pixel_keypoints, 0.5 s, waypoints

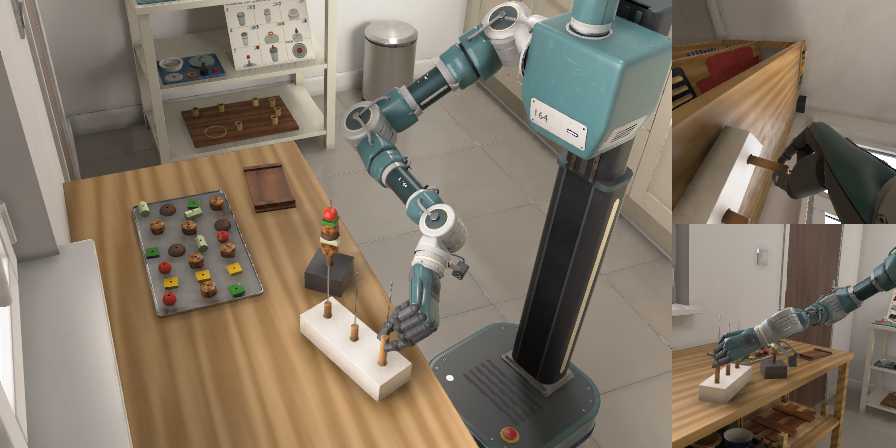R 90 201 1271, -76 63 13, 37 59 -72, 3, tips 15 34 124, 16 58 126, 6 45 62, -10 43 56, -22 42 51. Base. Camera 1820, 2 -78 -63

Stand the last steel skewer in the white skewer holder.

R604610502548669501552680504t501509498i501491497m500500500r500500500l500500500
